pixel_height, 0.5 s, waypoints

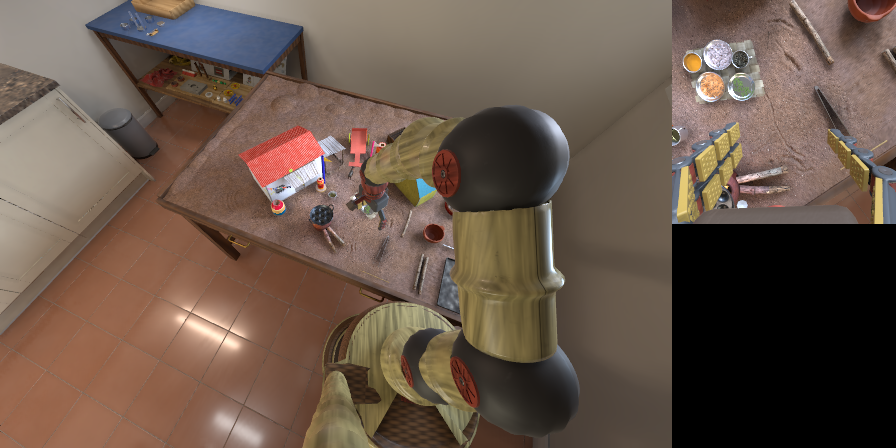R 132 782 447, 9 99 8, 55 1 -83, 104. Base. Head 4 62. Camera 933, 0 88 47, 100 0 0

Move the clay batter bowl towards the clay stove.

R427221151497514505500 E500499
